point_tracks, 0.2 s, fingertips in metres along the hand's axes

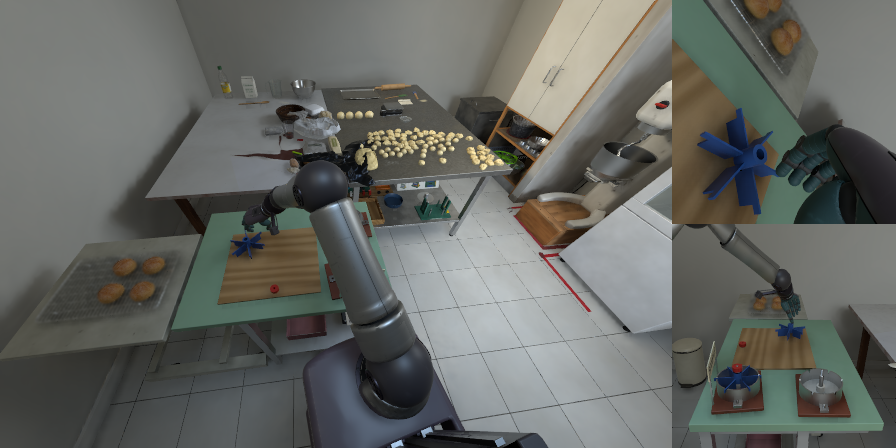R -306 17 898, -9 41 91, -99 5 -11, 48, tips 15 15 124, 21 78 126, 4 78 126, -13 79 121, -28 81 109. Base. Camera 810, 0 -67 -74
0: (251.2, 213.9, 0.789)
1: (267.5, 226.8, 0.902)
2: (250.0, 227.6, 0.894)
3 thumb: (0.015, 0.015, 0.124)
4 index: (0.021, 0.078, 0.126)
5 middle: (0.004, 0.078, 0.126)
6 ring: (-0.013, 0.079, 0.121)
7 little: (-0.028, 0.081, 0.109)
base: (0.000, 0.000, 0.000)

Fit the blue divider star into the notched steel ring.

0: (234.3, 219.5, 0.788)
1: (252.9, 229.5, 0.904)
2: (235.4, 232.3, 0.893)
7 little: (-0.028, 0.080, 0.109)
